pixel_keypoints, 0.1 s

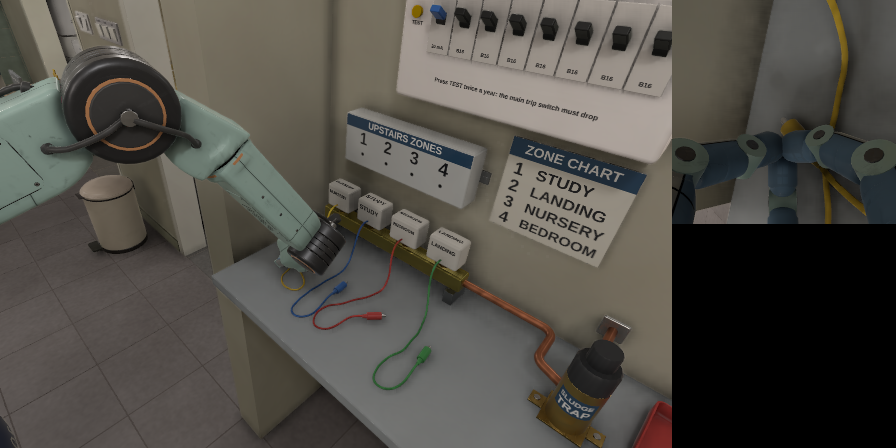R -99 57 890, -27 8 96, 19 98 -3, 0, tips 0 -9 142, 7 3 142, -7 3 142. Camera 584, 3 -82 -56

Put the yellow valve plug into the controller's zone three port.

R465534500455527500457544500t500496502i501502502m498502502
